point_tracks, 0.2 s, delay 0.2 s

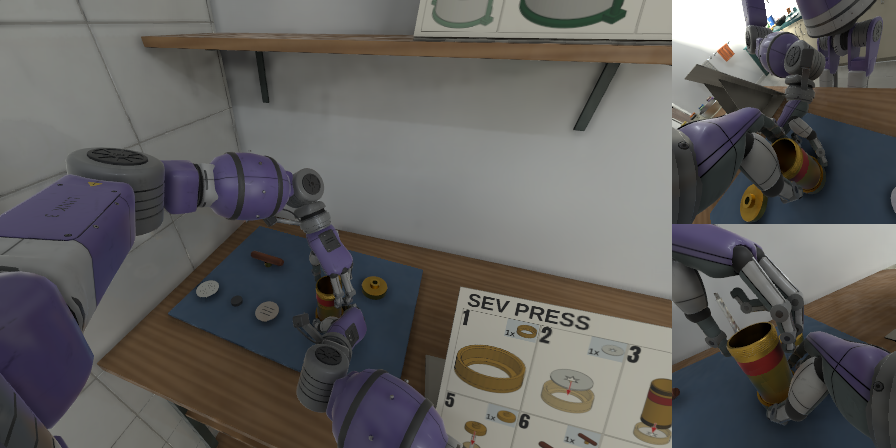R -9 210 634, -38 13 91, 87 -29 40, 39, tips 14 9 124, 14 82 125, 6 45 63, -10 44 56. L -15 140 596, 0 80 60, -63 -47 62, 67, tips 15 -6 124, 24 -87 126, 6 -88 126, -10 -41 65. Base. Camera 573, 0 -80 -59
0: (354.5, 324.9, 0.525)
1: (319.7, 319.5, 0.622)
2: (342.1, 308.6, 0.646)
3: (0.014, 0.009, 0.124)
4: (0.014, 0.082, 0.125)
5: (0.006, 0.045, 0.063)
6: (-0.010, 0.044, 0.056)
10: (327.5, 246.1, 0.523)
11: (316.3, 275.8, 0.622)
12: (341.1, 300.5, 0.569)
13: (0.015, -0.006, 0.124)
14: (0.024, -0.087, 0.126)
15: (0.006, -0.088, 0.126)
16: (-0.010, -0.041, 0.065)
base: (0.000, 0.000, 0.000)

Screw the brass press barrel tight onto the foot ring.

0: (354.4, 325.0, 0.525)
1: (322.7, 318.2, 0.626)
2: (339.5, 310.1, 0.644)
3: (0.014, 0.033, 0.121)
4: (0.017, 0.058, 0.121)
6: (-0.010, 0.043, 0.056)
10: (326.9, 246.1, 0.524)
11: (308.2, 286.2, 0.599)
12: (347.7, 288.9, 0.593)
13: (0.015, -0.006, 0.125)
14: (0.024, -0.088, 0.125)
16: (-0.010, -0.041, 0.066)
